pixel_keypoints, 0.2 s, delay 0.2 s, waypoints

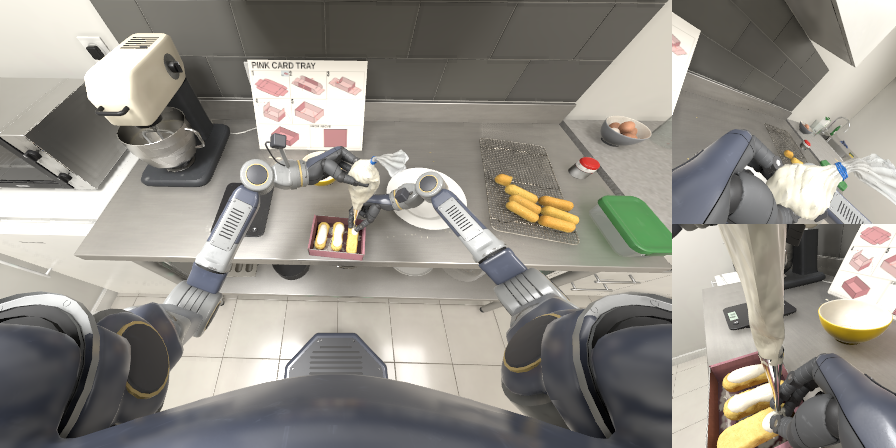R 58 6 687, -46 79 41, -71 -60 37, 2, tips 15 38 125, 24 55 125, 6 54 125, -10 40 65, -21 39 59. L 69 -111 517, 91 41 -3, -38 81 -46, 6, tips 14 -26 125, 24 -47 125, 6 -47 125, -10 -42 60, -21 -41 55. Base. Head 0 58. Camera 639, 0 -53 -85

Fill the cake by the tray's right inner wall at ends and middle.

R539451501520504503517500498t500500500i500500499m500500500r500500500l500500499 L481394498527430500530420494t502492499i499504498m500504499r500500499l500500500 B500500500 E500499
